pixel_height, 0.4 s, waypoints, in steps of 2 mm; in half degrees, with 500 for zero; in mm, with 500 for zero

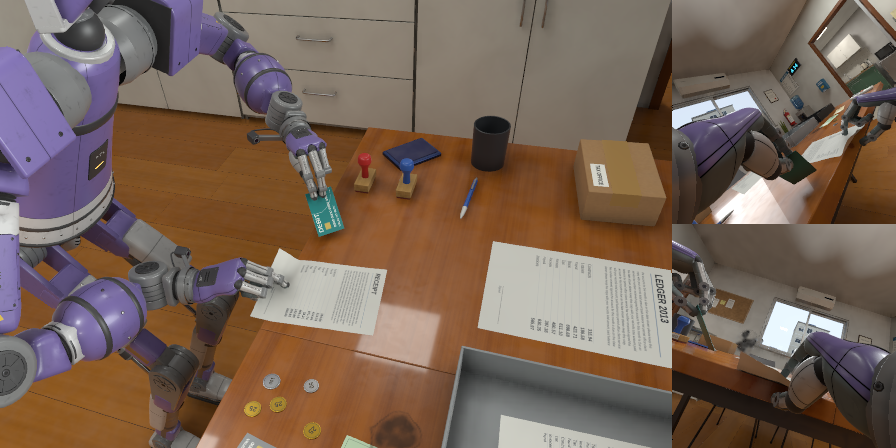R -157 712 658, 83 55 6, 55 -80 -26, 14, tips 15 26 125, 16 68 125, 6 43 74, -10 40 66. L -83 639 833, 27 72 -64, -28 70 66, 0, tips 16 -41 123, 23 -53 125, 6 -53 124, -11 -43 56. Camera 1465, -5 65 76, 100 7 0

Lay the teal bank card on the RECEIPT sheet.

R276291373500498500501t500500500i500500500m500500500r500500500 L319190427505514503500t500493498i500506498m500504498r500500500
